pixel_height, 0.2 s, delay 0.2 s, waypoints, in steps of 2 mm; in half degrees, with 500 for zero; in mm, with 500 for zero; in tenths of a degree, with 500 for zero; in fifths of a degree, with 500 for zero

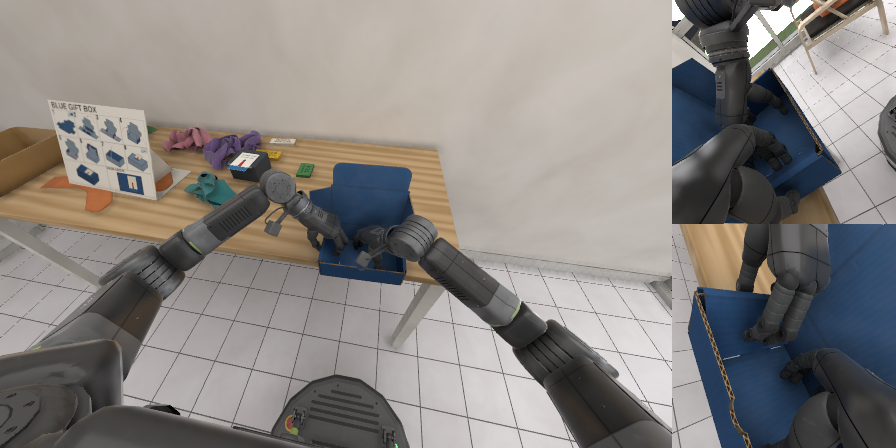R 84 541 359, 0 100 1, -48 -1 88, 79, tips 15 0 124, 23 93 126, 6 95 125, -10 41 65, -22 39 59. L -33 510 366, -1 100 0, -99 -1 15, 31, tips 15 -32 123, 24 -77 125, 6 -78 125, -10 -40 63, -22 -40 57. Base. Head 10 45. Camera 1358, -1 74 67, 100 1 0

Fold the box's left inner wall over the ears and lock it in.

R367260400499500500501t500501500i500500500m500499501r500500499l500500500 L324246424502499508495t500498499i500503499m500503499r500500501l500500500 B500500500 E499500
